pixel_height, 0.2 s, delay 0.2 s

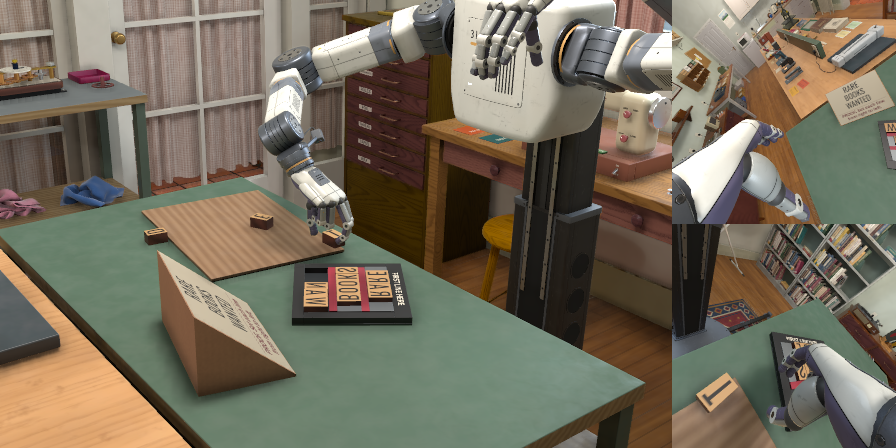R -11 676 1636, 0 100 0, 83 0 -56, 51, tips 15 14 125, 24 80 125, 6 80 125, -10 40 66, -21 39 60. L 245 244 1220, 0 100 0, 80 0 60, 96, tips 15 12 123, 21 -106 124, 4 -106 125, -13 -107 122, -28 -104 102. Base. Camera 744, 0 37 93, 100 -1 0

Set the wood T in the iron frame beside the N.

R332222061501531500500t500500500i500500500m500500501r500499499l500500500 L508062500500500500500 B500500500
